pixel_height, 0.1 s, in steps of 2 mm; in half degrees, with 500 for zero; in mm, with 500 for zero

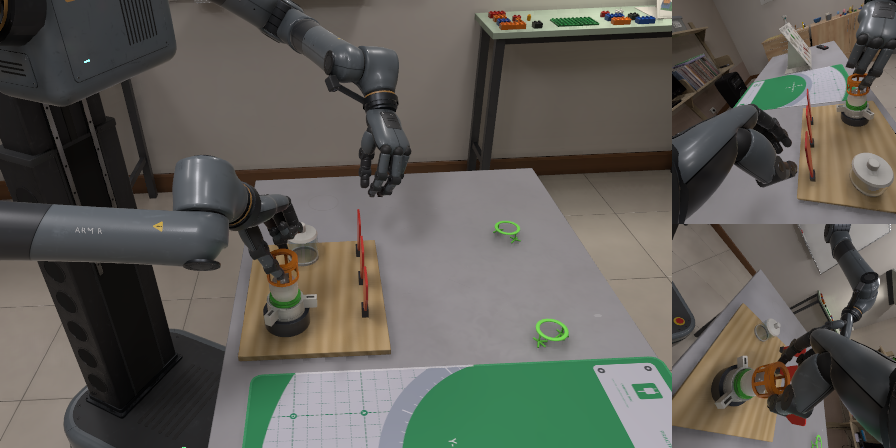R -101 527 714, 35 94 -1, 19 -6 98, 29, tips 16 14 123, 26 75 125, 6 44 69, -13 41 61. L 46 523 921, -27 94 -20, -48 5 88, 22, tips 17 -27 124, 25 -66 125, 6 -66 125, -13 -41 67. Camera 1426, -2 55 83, 100 4 0

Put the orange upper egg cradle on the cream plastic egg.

R282255449500500500485t501504500i499496500m500500499r500501499 L370184451500500500501t500500500i500500500m500500500r500500500
